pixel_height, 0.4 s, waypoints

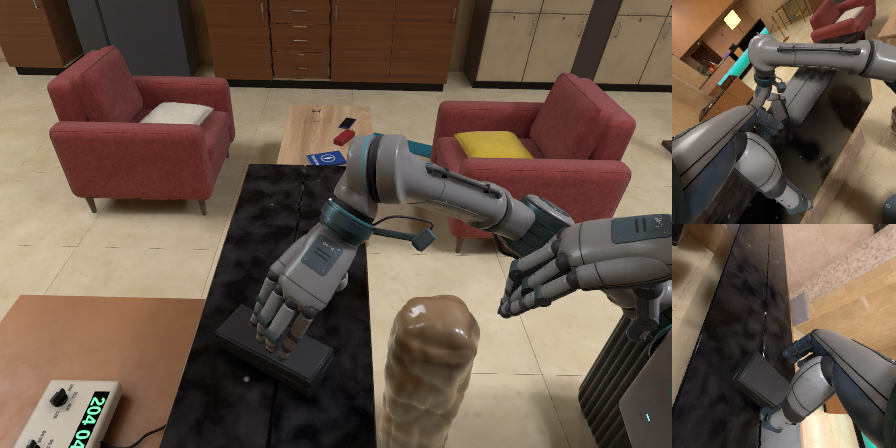R -36 467 384, -25 96 12, -52 -3 -85, 78, tips 15 1 122, 21 94 122, 4 94 123, -13 95 120, -28 93 103. L 234 340 302, 0 100 0, 91 0 -42, 93, tips 15 10 122, 21 -103 119, 4 -105 123, -13 -106 119, -28 -102 98. Camera 550, 1 62 79, 100 -2 0

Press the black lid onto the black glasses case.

R349296120501500494499t500500500i500500500m500500500r500500500l500500500 L572308210
